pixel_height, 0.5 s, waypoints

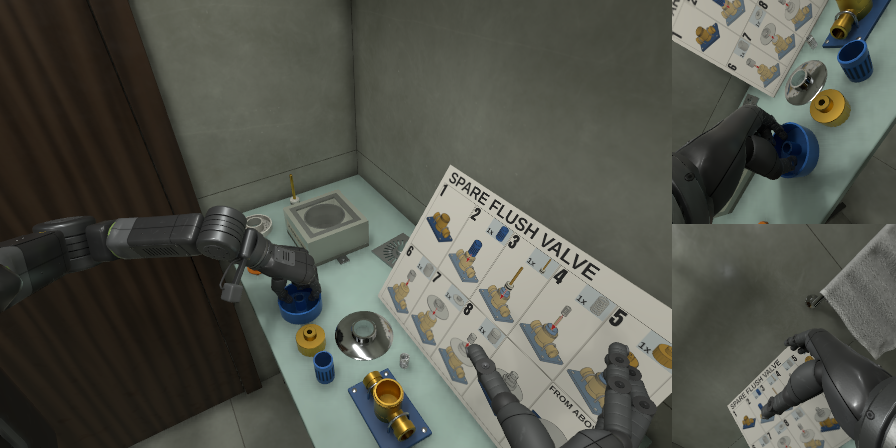R 167 331 205, 15 2 99, 98 -11 -15, 96, tips 15 -12 123, 21 106 124, 4 106 125, -13 107 122, -28 104 102. L -111 603 527, -1 99 17, -100 0 -6, 18, tips 15 -24 125, 15 -69 125, 6 -44 74, -10 -40 66, -22 -39 60. Base. Camera 636, -4 62 78, 100 7 0

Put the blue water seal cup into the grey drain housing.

R544357305 L299296033500500500482t500490500i500509500m500500501r500500500l500500500 B500500500
